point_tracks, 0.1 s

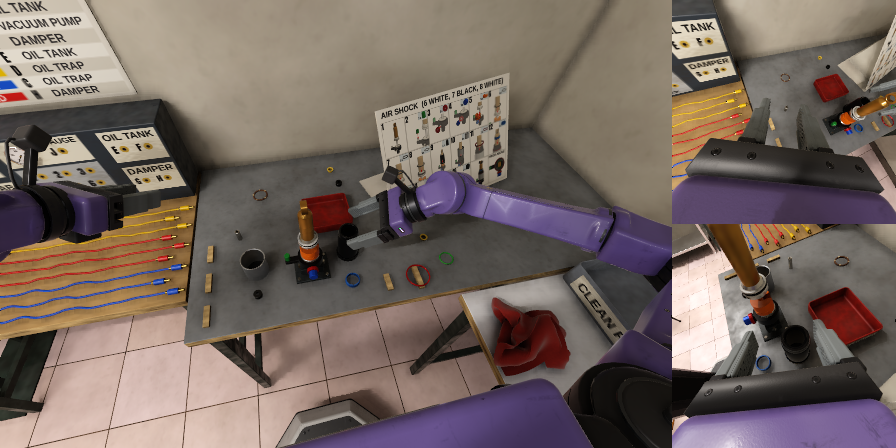R 43 7 650, -81 31 50, 6 -80 60, 78. L -325 -46 488, 23 -23 94, 95 24 -18, 39. Base. Camera 651, 0 -60 -80
0: (404.6, 207.9, 0.590)
1: (353.7, 244.8, 0.620)
2: (354.7, 209.1, 0.679)
10: (57.9, 209.0, 0.375)
11: (154.1, 199.3, 0.483)
12: (124.5, 191.5, 0.493)
base: (0.000, 0.000, 0.000)

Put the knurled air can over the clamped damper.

0: (408.5, 214.9, 0.626)
1: (359.9, 249.2, 0.655)
2: (360.4, 214.9, 0.714)
10: (57.8, 208.9, 0.375)
11: (153.9, 199.2, 0.483)
12: (124.4, 191.4, 0.493)
